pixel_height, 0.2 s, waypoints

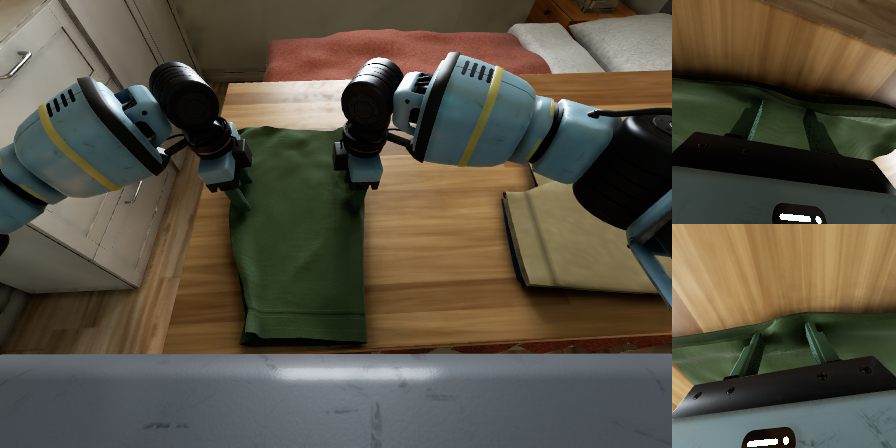R 33 445 354, -8 100 0, 12 1 -99, 58. L -179 447 354, 12 99 1, -11 0 99, 58. Base. Head 0 58. Camera 471, 0 85 53, 100 0 0

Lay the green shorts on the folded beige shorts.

R351193019500500500500 L244193018500500500500 B500500500 E500500
